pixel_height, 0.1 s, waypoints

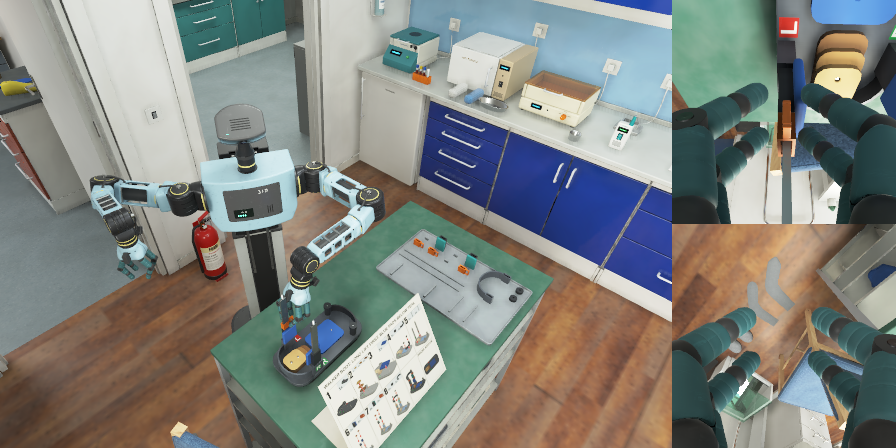R -645 1081 967, 0 100 0, 100 0 1, 37, tips 19 -27 132, 19 27 131, -19 27 131, -19 -27 131. L -149 1162 840, -23 94 -24, 73 0 -68, 22, tips 19 19 131, 19 -19 131, -19 -19 131, -19 19 131. Base. Camera 1314, 0 67 74, 100 1 0

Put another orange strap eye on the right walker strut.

R141270233500500500501i500501501m500500500r500500500 L290317154500500500502t500501500i500498500m500499500r500500500 B500500500
